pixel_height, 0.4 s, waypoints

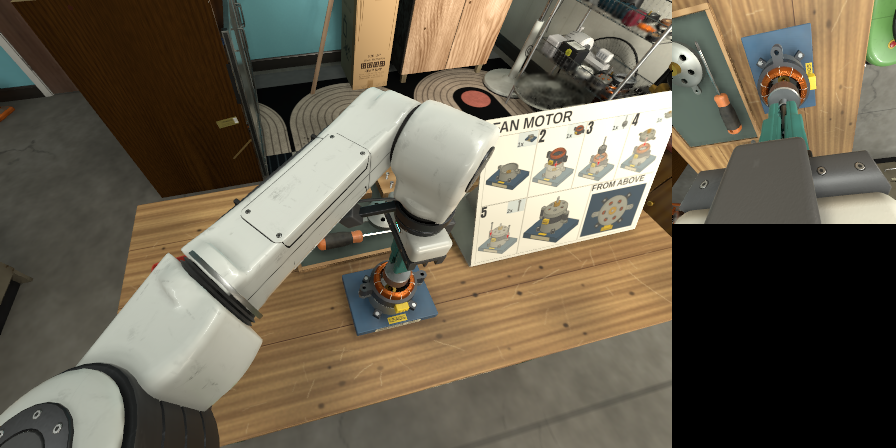R 103 415 211, 0 100 0, 23 0 -97, 8. Base. Head -12 56. Camera 575, 0 83 56, 100 0 0

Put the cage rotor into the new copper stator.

R400263151500500500493 B500500500 E500500
